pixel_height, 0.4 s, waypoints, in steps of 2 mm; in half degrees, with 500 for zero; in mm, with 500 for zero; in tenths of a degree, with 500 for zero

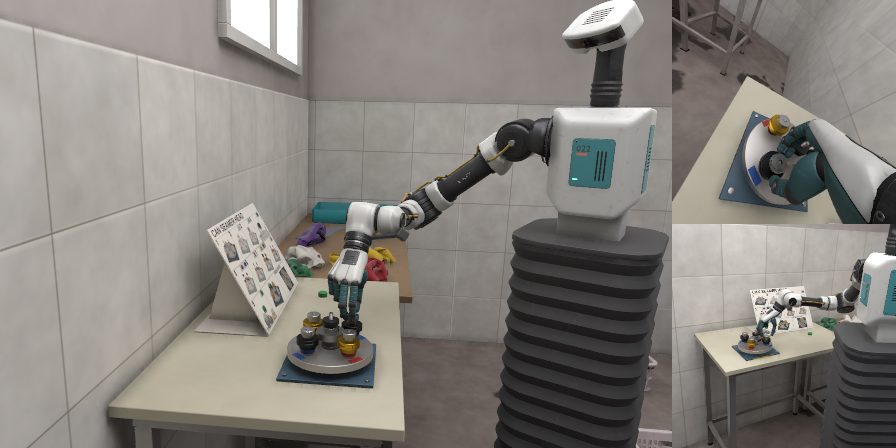R 48 422 1092, 0 100 2, -34 2 -94, 34, tips 15 22 124, 24 71 125, 6 71 125, -10 41 61, -22 40 54. Base. Camera 1379, 0 20 98, 100 -2 0

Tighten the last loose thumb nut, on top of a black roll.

R352311477499420499492t500504501i500497500m500496500r500500505l501499505 B500500500
